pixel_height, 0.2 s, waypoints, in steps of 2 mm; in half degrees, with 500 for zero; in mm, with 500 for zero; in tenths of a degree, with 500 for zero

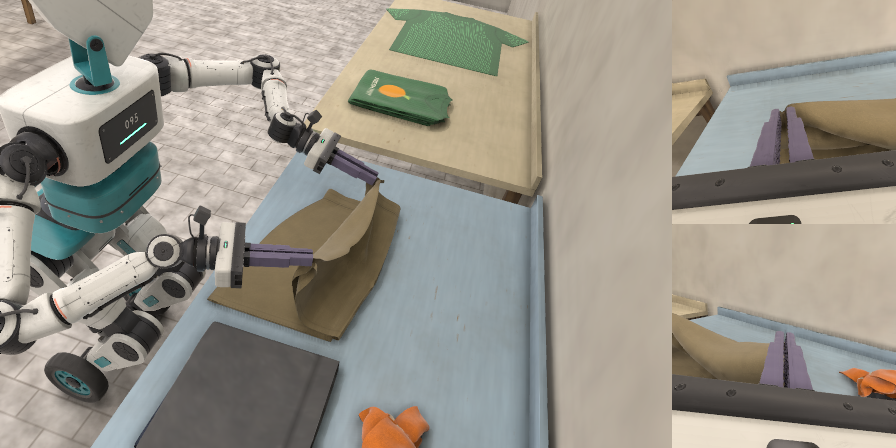R 28 686 666, 100 3 8, 8 0 -100, 3. L 184 737 1019, 92 27 -28, -29 0 -96, 10. Base. Camera 1668, 8 66 74, 99 -12 0

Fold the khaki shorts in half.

R288262476500500498497 L364178459501501501496 B500500500
